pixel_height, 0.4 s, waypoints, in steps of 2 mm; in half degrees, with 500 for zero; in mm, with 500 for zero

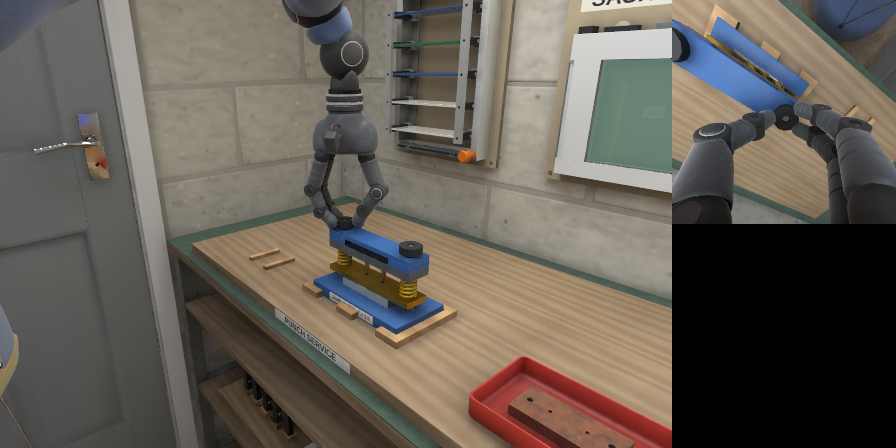R 13 248 742, 0 100 0, -93 0 36, 22, tips 0 -23 175, 15 22 177, -15 22 178. Camera 1170, -1 34 94, 100 2 0

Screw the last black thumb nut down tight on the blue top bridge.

R345214461500570500485t500524490i500481493m500480493
